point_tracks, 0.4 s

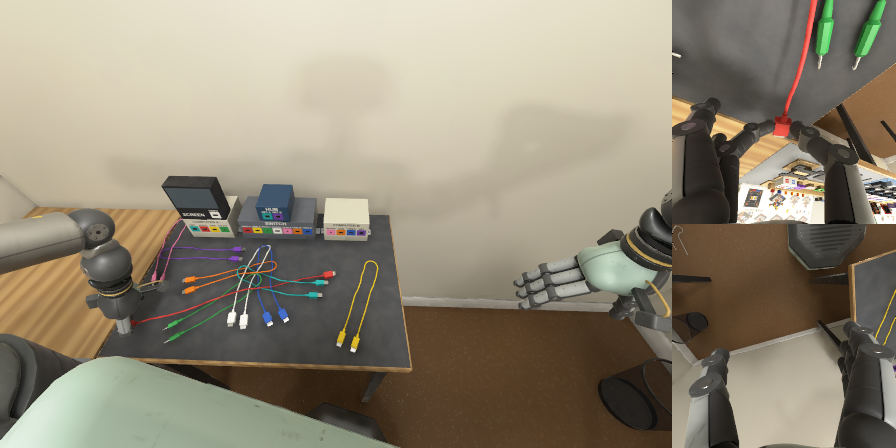R 414 138 447, 0 67 74, -97 -19 17, 126, tips 0 -75 145, 23 74 147, 0 74 147, -23 74 147. L -528 253 648, -29 76 59, 47 64 -60, 15, tips 0 16 145, 23 -77 145, 0 -18 146, -23 -78 145. Base. Camera 700, 0 -67 -75
0: (627.8, 263.6, 0.358)
1: (617.3, 311.3, 0.435)
2: (524.2, 291.2, 0.460)
3: (0.000, -0.075, 0.145)
4: (0.023, 0.074, 0.147)
5: (0.000, 0.074, 0.147)
6: (-0.023, 0.074, 0.147)
10: (118.2, 294.3, 0.577)
11: (128.2, 328.3, 0.637)
12: (128.5, 316.1, 0.658)
13: (0.000, 0.016, 0.145)
14: (0.023, -0.077, 0.145)
15: (0.000, -0.018, 0.146)
16: (-0.023, -0.078, 0.145)
base: (0.000, 0.000, 0.000)

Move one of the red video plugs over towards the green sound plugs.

0: (628.1, 263.4, 0.357)
1: (617.5, 311.1, 0.434)
2: (524.2, 291.0, 0.459)
10: (117.2, 303.6, 0.596)
11: (127.1, 333.1, 0.661)
12: (127.0, 326.3, 0.672)
13: (0.000, 0.005, 0.140)
14: (0.023, -0.078, 0.145)
15: (0.000, 0.000, 0.139)
